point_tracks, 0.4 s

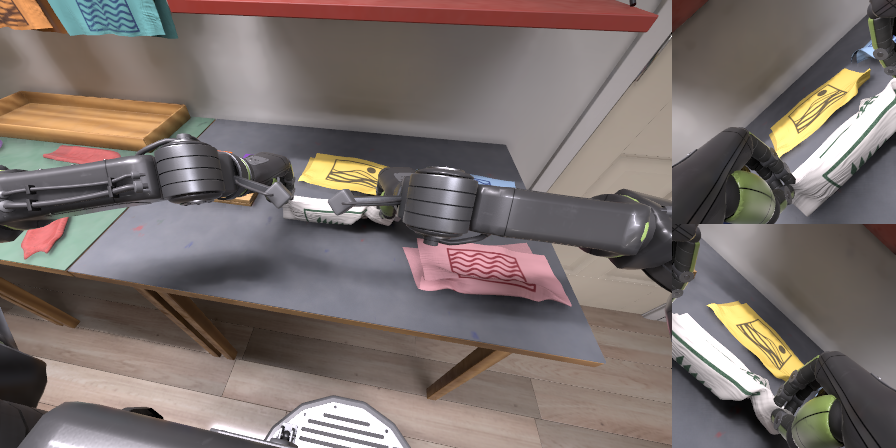R 91 -22 501, 0 47 88, -1 -88 47, 0, tips 17 45 121, 21 59 126, 5 58 124, -12 52 122, -28 55 109. L -101 -49 525, 9 48 87, -36 83 -42, 0, tips 14 -47 122, 20 -58 126, 4 -54 125, -13 -50 122, -28 -51 109. Base. Head 10 48. Camera 421, 0 -67 -74
0: (396.5, 169.9, 0.395)
1: (383.9, 215.9, 0.496)
2: (382.8, 206.8, 0.505)
3: (0.017, 0.045, 0.121)
4: (0.021, 0.059, 0.126)
5: (0.005, 0.058, 0.124)
6: (-0.012, 0.052, 0.122)
7: (-0.028, 0.055, 0.109)
10: (263.8, 155.5, 0.420)
11: (281.4, 202.2, 0.521)
12: (285.9, 194.1, 0.529)
13: (0.014, -0.047, 0.122)
14: (0.020, -0.058, 0.126)
15: (0.004, -0.054, 0.125)
16: (-0.013, -0.050, 0.122)
17: (-0.028, -0.051, 0.109)
base: (0.000, 0.000, 0.000)
head: (0.176, 0.839)

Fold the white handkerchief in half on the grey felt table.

0: (393.6, 184.9, 0.395)
1: (382.0, 230.6, 0.493)
2: (380.9, 221.4, 0.503)
3: (0.019, 0.066, 0.111)
4: (0.020, 0.040, 0.118)
5: (0.005, 0.051, 0.121)
6: (-0.013, 0.053, 0.122)
10: (262.4, 170.5, 0.420)
11: (278.7, 216.4, 0.518)
12: (283.3, 208.4, 0.527)
13: (0.019, -0.068, 0.111)
14: (0.020, -0.039, 0.118)
15: (0.005, -0.048, 0.121)
head: (0.175, 0.838)
